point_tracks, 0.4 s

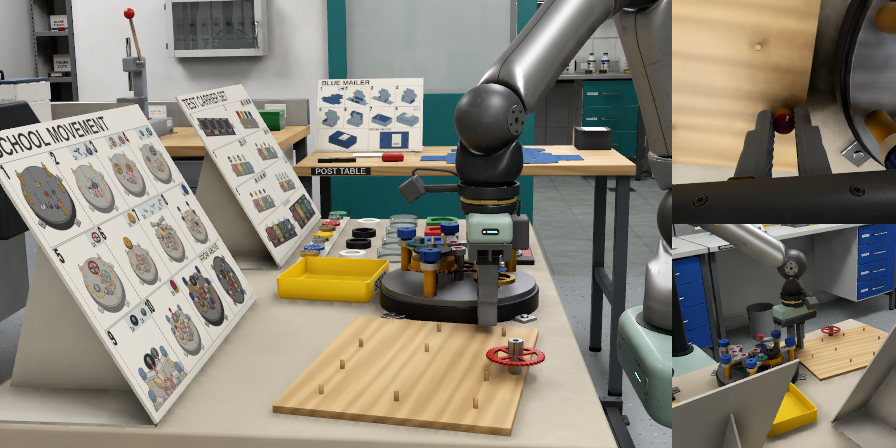R 175 102 1067, 2 98 19, 12 -19 97, 15. Base. Camera 337, -2 -98 -19
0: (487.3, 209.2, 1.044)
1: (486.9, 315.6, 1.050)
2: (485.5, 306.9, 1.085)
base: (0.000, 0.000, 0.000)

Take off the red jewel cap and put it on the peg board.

0: (487.2, 215.2, 1.046)
1: (486.5, 319.6, 1.059)
2: (485.7, 314.5, 1.079)
